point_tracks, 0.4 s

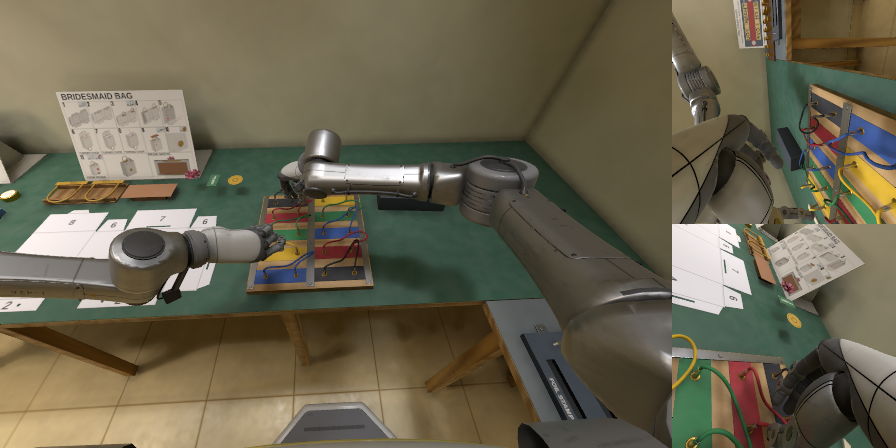R -115 -74 762, 5 61 79, -79 -46 40, 18, tips 16 33 134, 26 67 135, 7 67 135, -11 43 72. L -166 29 581, 9 -24 97, -99 -9 7, 42, tips 12 -11 130, 16 -91 132, 6 -47 80, -11 -44 71. Base. Head -2 49. Camera 629, 0 -66 -75
0: (288.3, 166.2, 0.667)
1: (300.8, 200.7, 0.754)
2: (291.4, 195.4, 0.769)
3: (0.016, 0.033, 0.134)
4: (0.026, 0.067, 0.135)
5: (0.007, 0.067, 0.135)
6: (-0.011, 0.043, 0.072)
10: (237.2, 255.0, 0.465)
11: (248.2, 234.7, 0.584)
12: (275.1, 237.2, 0.579)
13: (0.012, -0.011, 0.130)
14: (0.016, -0.091, 0.132)
15: (0.006, -0.047, 0.080)
16: (-0.011, -0.044, 0.071)
base: (0.000, 0.000, 0.000)
head: (-0.040, 0.848)

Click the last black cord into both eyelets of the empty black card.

0: (289.1, 170.9, 0.678)
1: (300.7, 204.0, 0.767)
2: (292.6, 199.4, 0.780)
3: (0.016, 0.038, 0.133)
4: (0.025, 0.066, 0.135)
5: (0.007, 0.065, 0.134)
6: (-0.011, 0.044, 0.071)
10: (237.1, 255.1, 0.465)
11: (248.1, 234.7, 0.584)
12: (275.1, 237.3, 0.579)
14: (0.016, -0.090, 0.131)
15: (0.006, -0.047, 0.079)
16: (-0.011, -0.044, 0.070)
